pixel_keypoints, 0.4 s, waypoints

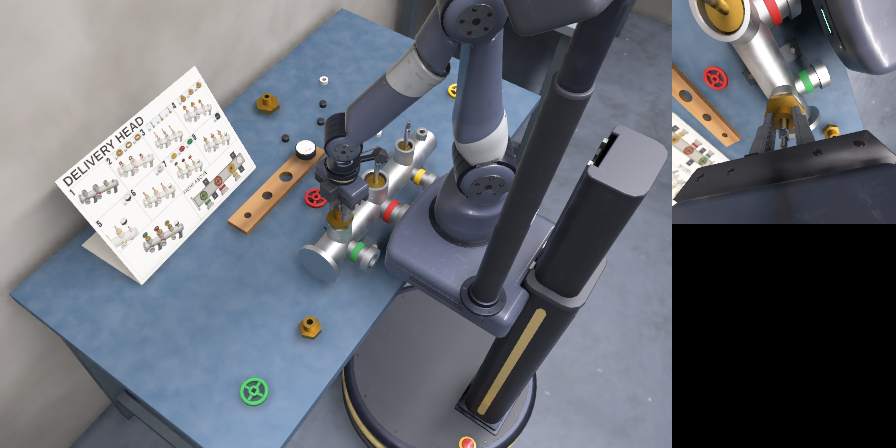R 9 -28 1312, -2 58 81, 67 61 -42, 26. Base. Camera 2026, 2 -58 -81

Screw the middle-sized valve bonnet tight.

R505424499502473496506485503 B500500500
